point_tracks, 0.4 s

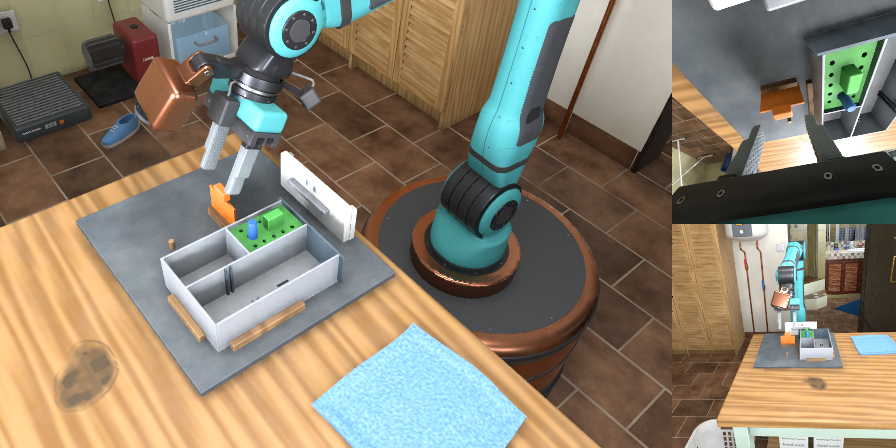R -155 -70 841, -39 81 43, 62 58 -52, 52. Camera 659, 6 -71 -70
0: (250.3, 92.2, 0.789)
1: (207.3, 157.8, 0.860)
2: (235.3, 186.4, 0.822)

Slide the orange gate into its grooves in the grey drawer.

0: (249.9, 96.5, 0.795)
1: (207.4, 161.9, 0.865)
2: (235.9, 190.1, 0.827)
